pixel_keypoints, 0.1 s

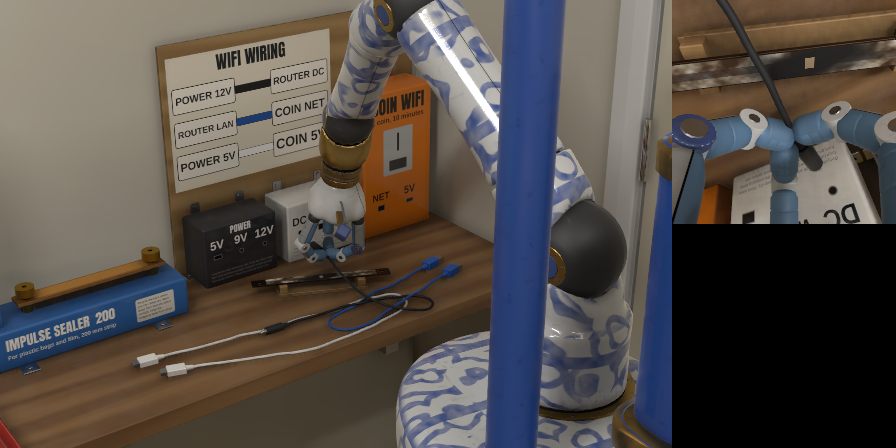R -11 52 1725, -12 80 58, -90 -33 28, 1, tips 0 -2 132, 11 8 133, -9 5 131. Base. Camera 790, -2 -91 -41

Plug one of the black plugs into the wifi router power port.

R497447503493543503484538503t500507495i490492493m506496496 B500500500
